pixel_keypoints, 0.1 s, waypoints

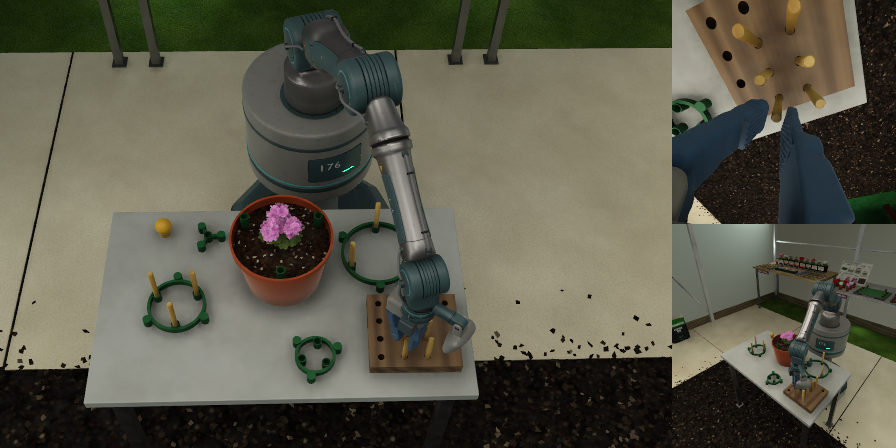R 156 241 1722, -2 58 82, 81 49 -32, 19. Base. Camera 1657, 2 -58 -82

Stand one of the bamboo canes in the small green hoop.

R578639514564673513580688513 B500499500
